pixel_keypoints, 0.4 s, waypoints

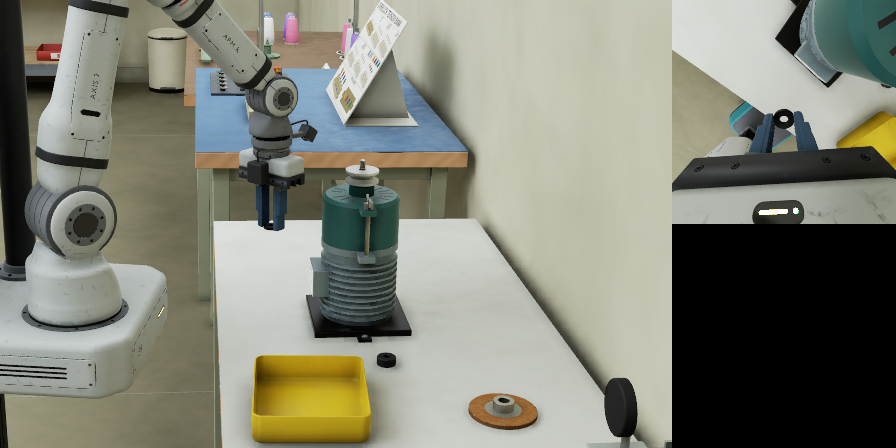R -112 -5 1945, -2 95 32, 78 22 -59, 25. Base. Camera 1531, 3 -95 -32

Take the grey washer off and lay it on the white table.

R424478515418569515429578515 B500500500
